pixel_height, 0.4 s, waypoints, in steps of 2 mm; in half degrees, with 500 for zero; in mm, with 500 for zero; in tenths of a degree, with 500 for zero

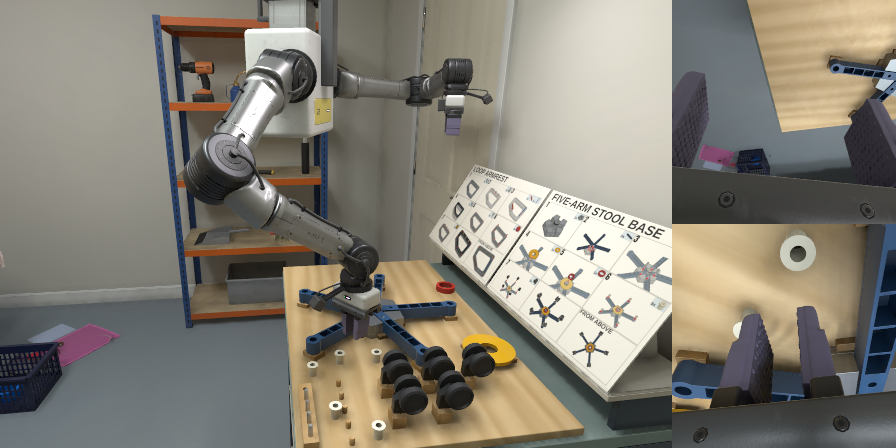R 47 490 814, 0 100 0, -72 0 69, 20. L 362 94 1327, 0 100 0, -20 0 -98, 94. Base. Camera 1406, 0 29 96, 100 -1 0

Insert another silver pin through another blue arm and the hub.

R310366457500484501500 L451129656 B500500500
